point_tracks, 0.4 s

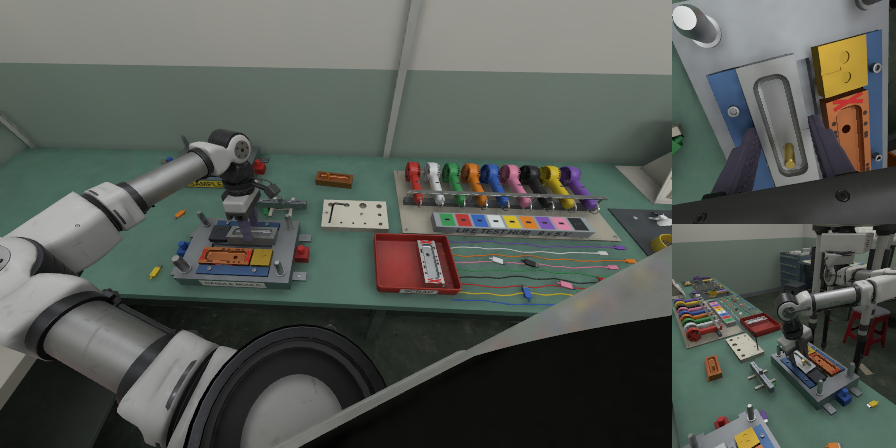R -223 17 646, -1 79 61, -5 61 -79, 46. Base. Head -22 52. Camera 586, 0 -62 -79
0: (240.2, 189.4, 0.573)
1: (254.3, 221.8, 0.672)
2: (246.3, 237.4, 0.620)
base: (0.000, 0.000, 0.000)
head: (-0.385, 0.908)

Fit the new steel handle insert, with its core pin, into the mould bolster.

0: (239.4, 190.6, 0.569)
1: (254.1, 220.7, 0.671)
2: (247.8, 235.2, 0.631)
